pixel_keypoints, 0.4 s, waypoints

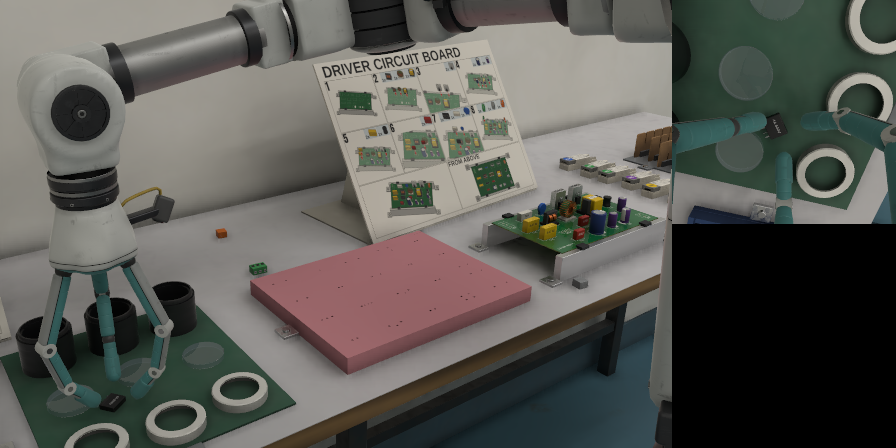R -226 165 721, 1 92 39, 33 36 -87, 35, tips 0 -24 200, 20 12 199, -20 12 199. Base. Camera 457, 0 -92 -38

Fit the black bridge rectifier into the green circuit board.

R272606513288737510285780514t500505500i496497500m504498500 B500500500
